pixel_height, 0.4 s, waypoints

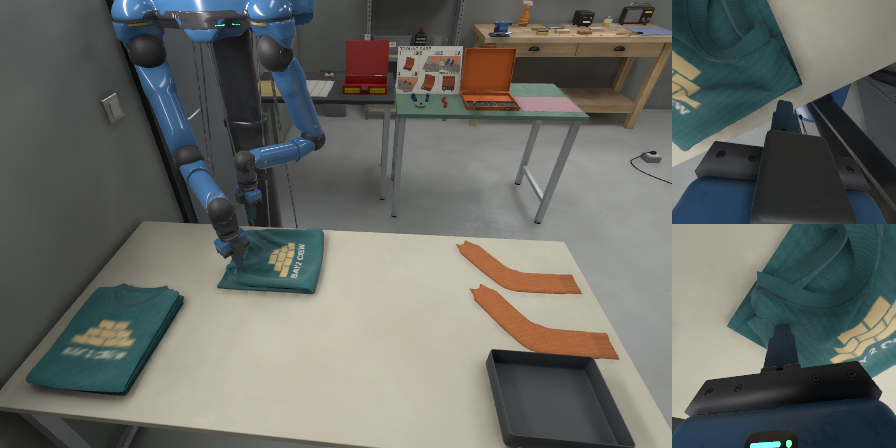R -340 851 877, 7 100 0, 72 -5 69, 0. L -336 820 1098, -5 100 -5, -70 0 72, 0. Base. Camera 907, -2 62 79, 100 3 0

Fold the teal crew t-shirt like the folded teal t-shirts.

R236271031501506505500 L251216087500500500501 B500500500
